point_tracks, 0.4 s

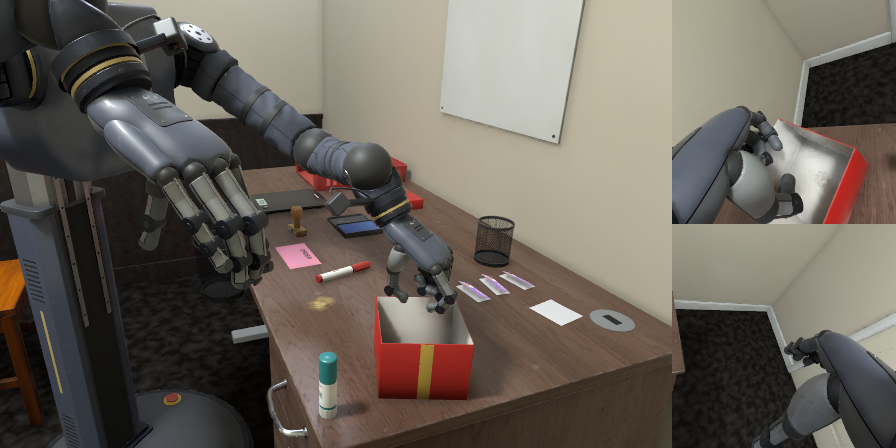R -115 22 417, -1 93 37, 91 16 -39, 96, tips 15 -12 123, 21 106 124, 4 106 125, -13 107 122, -28 104 102. L 120 125 722, -1 93 37, -80 -22 55, 17, tips 17 -24 106, 17 -69 108, 6 -44 74, -10 -40 66, -22 -39 60. Camera 503, 1 -93 -37
0: (185.5, 105.3, 0.373)
1: (148.5, 236.6, 0.440)
2: (257.6, 261.1, 0.395)
3: (0.015, -0.012, 0.123)
4: (0.021, 0.106, 0.124)
5: (0.004, 0.106, 0.125)
6: (-0.013, 0.107, 0.122)
7: (-0.028, 0.104, 0.102)
10: (421.9, 232.5, 0.678)
11: (405.1, 303.5, 0.732)
12: (427.6, 311.5, 0.712)
13: (0.017, -0.024, 0.106)
14: (0.017, -0.069, 0.108)
15: (0.006, -0.044, 0.074)
16: (-0.010, -0.040, 0.066)
17: (-0.022, -0.039, 0.060)

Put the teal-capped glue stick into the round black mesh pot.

0: (185.3, 105.2, 0.373)
1: (148.3, 236.6, 0.440)
2: (257.4, 261.0, 0.395)
10: (411.1, 222.6, 0.660)
11: (394.4, 296.0, 0.714)
12: (417.2, 304.1, 0.694)
13: (0.017, -0.025, 0.106)
16: (-0.010, -0.040, 0.065)
17: (-0.021, -0.039, 0.059)
